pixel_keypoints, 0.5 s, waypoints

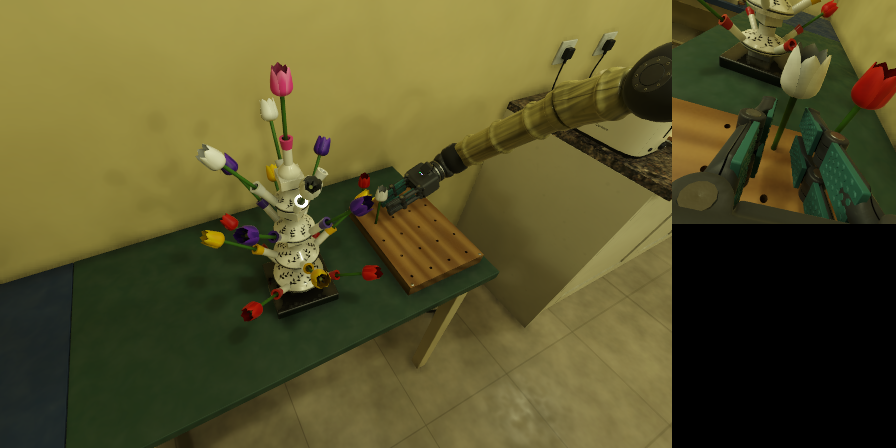R 152 -61 942, -83 56 -2, -45 -65 60, 26. Base. Camera 706, 3 -69 -72

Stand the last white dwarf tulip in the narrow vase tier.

R576442499546484499537470499 B500500500
